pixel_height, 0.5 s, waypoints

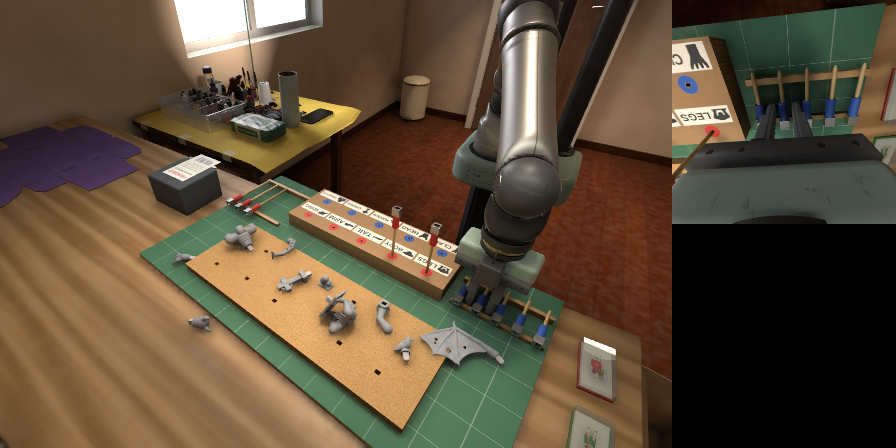R 246 463 389, 0 100 0, 78 0 -62, 22. Base. Camera 491, 0 61 79, 100 0 0

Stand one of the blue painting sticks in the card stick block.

R480301026500500500478 B500500500
